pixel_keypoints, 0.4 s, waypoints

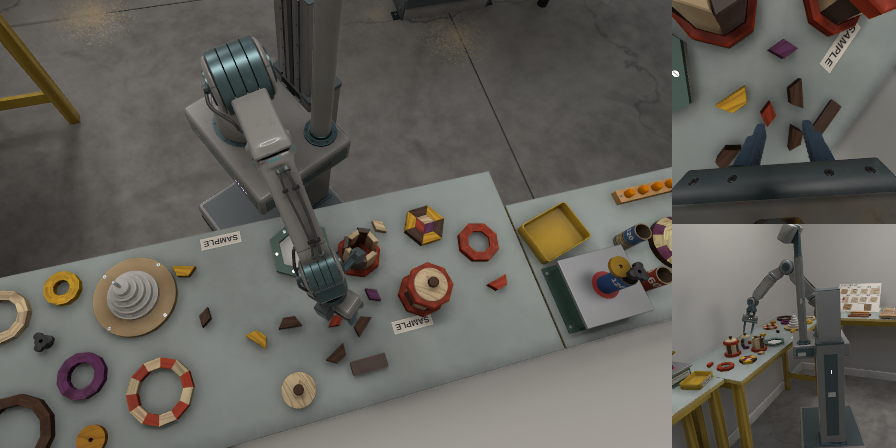R 12 197 999, 17 51 84, 80 42 -42, 46. Base. Camera 1097, 6 -36 -93

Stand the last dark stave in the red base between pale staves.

R480670490501650493514689492
